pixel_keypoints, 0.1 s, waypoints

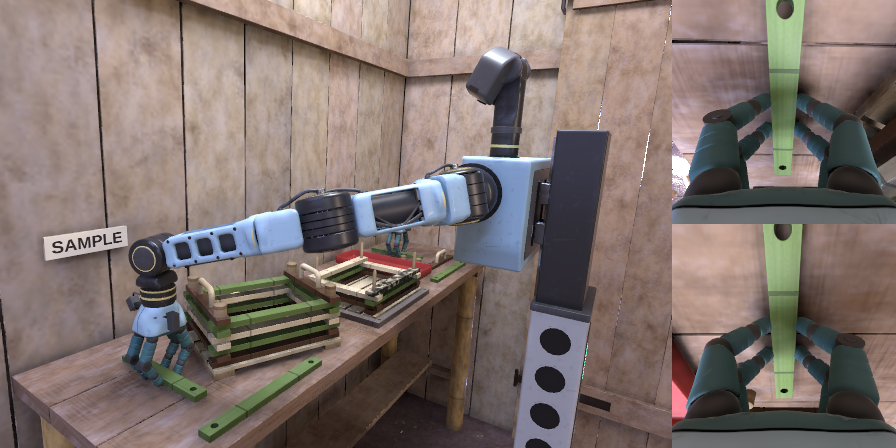R 245 110 1711, -3 98 19, 56 -13 82, 20, tips 19 -18 130, 19 18 130, -19 18 131, -19 -18 130. L -319 269 776, -4 98 19, 56 -13 82, 20, tips 19 18 130, 19 -19 131, -19 -19 131, -19 17 131. Base. Camera 437, 4 -98 -19

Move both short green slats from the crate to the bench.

R561497500558541504560539497t500513495i500478490m500477489r500523490 L323627500333714494319723508t500486494i500524489m500525489r500477489 B500500500
